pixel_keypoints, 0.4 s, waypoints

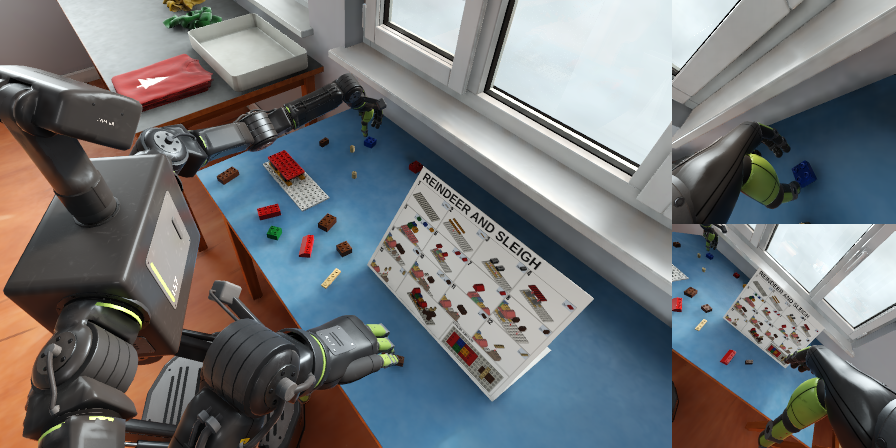R 5 193 547, 2 66 75, 78 -48 40, 96, tips 15 -12 123, 21 106 124, 4 106 125, -13 107 122, -28 104 102. L 116 -319 1351, 3 65 76, -59 62 -52, 44, tips 15 -17 125, 24 -76 126, 6 -76 125, -10 -40 66, -22 -39 60. Base. Camera 875, -2 -66 -75

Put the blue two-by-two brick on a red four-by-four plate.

R501649500468752500534673500 L534324517527378514539361518t500501499i500500500m500500500r500500500l500500500 B500500500
